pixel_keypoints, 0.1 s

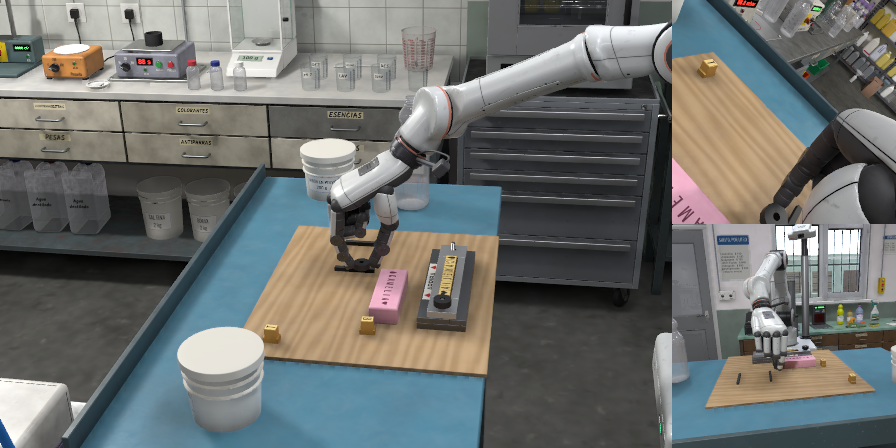R 43 60 1622, 1 90 43, -100 3 -5, 11, tips 22 43 177, 22 87 178, 9 63 97, -14 57 86, -30 57 77. Base. Camera 795, -4 -90 -43

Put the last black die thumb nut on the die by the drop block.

R538426493541521494530521494t500512497i502489496m500500496r499501496l500501497 B500500500
